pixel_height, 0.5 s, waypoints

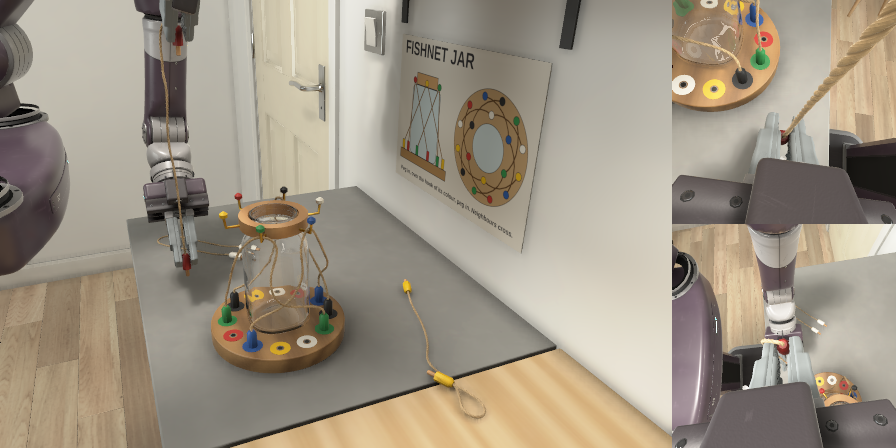R -203 65 746, -28 74 61, 91 0 42, 12. L -233 404 754, 24 71 -67, -94 -1 -35, 12. Base. Camera 487, 0 42 91, 100 0 0

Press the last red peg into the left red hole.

R170028422500500500488 L198250086500500500488 B500500500
